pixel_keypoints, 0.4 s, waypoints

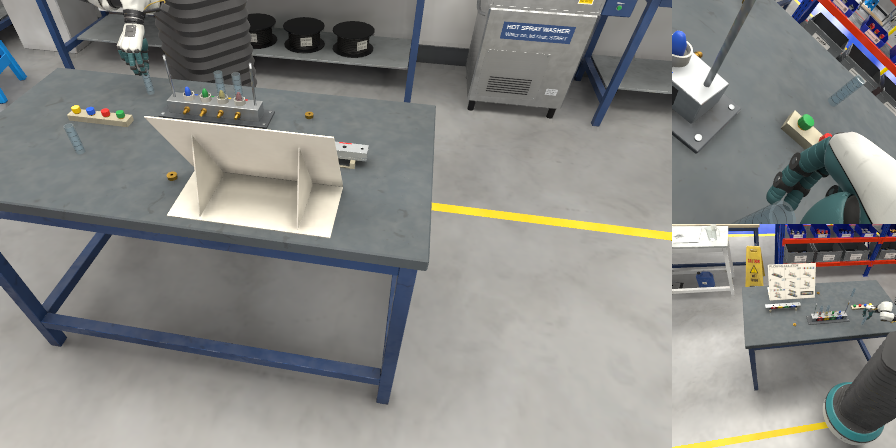R -637 -513 1515, -1 70 71, -8 71 -70, 22, tips 15 26 124, 24 62 126, 6 65 124, -10 40 66, -21 39 60. Base. Camera 1663, 1 -70 -71

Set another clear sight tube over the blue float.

R297211496309262492306268500t501510498i499497499m500495499r500500496l500500497 B500500500
